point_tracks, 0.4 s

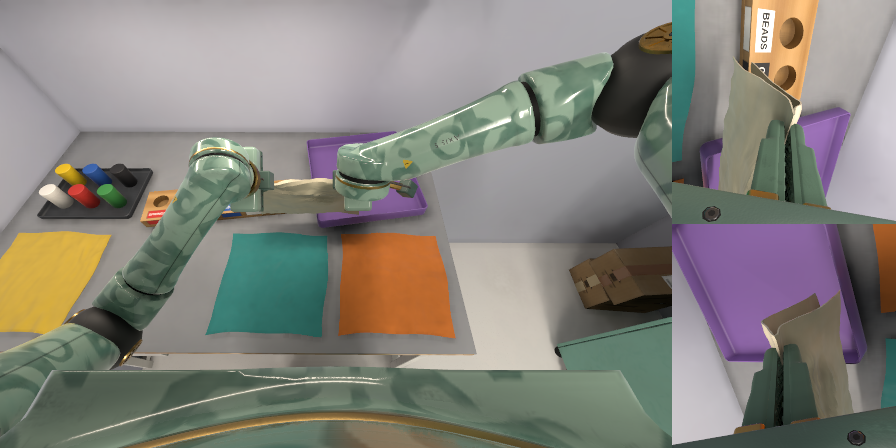R 39 -85 584, 0 -5 100, 1 100 5, 2. L -160 -83 581, 0 -5 100, 0 -100 -5, 2. Base. Head 0 57. Camera 1419, 0 -54 -84
0: (357.6, 177.5, 0.464)
1: (352.9, 178.6, 0.583)
2: (352.9, 189.0, 0.584)
10: (241.5, 178.4, 0.462)
11: (260.6, 179.3, 0.581)
12: (260.8, 189.8, 0.582)
base: (0.000, 0.000, 0.000)
head: (0.000, 1.001)

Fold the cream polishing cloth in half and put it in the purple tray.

0: (391.4, 160.1, 0.493)
1: (377.9, 162.0, 0.611)
2: (378.3, 172.2, 0.614)
10: (281.8, 165.2, 0.483)
11: (289.4, 166.4, 0.601)
12: (290.2, 176.5, 0.603)
